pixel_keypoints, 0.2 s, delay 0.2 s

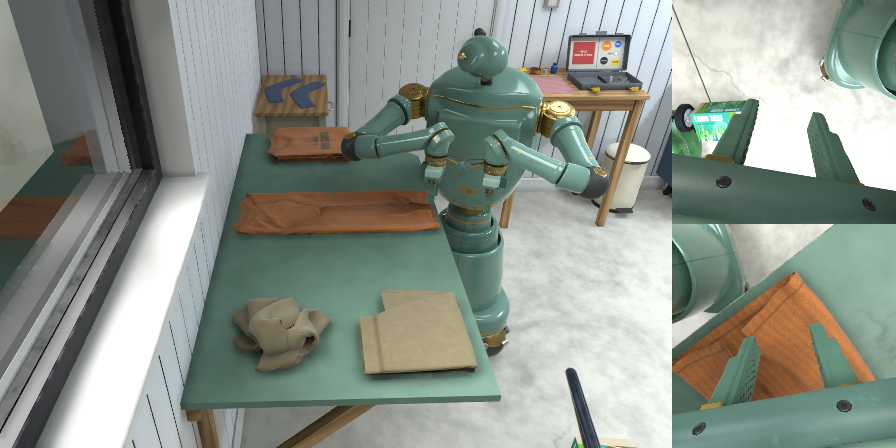R 317 -92 1823, 0 84 55, -35 51 -79, 46. L 481 -59 1766, -1 84 55, 36 -51 78, 45. Base. Camera 1039, 0 -83 -55

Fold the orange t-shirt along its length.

R598408500 L656421500 B503534426
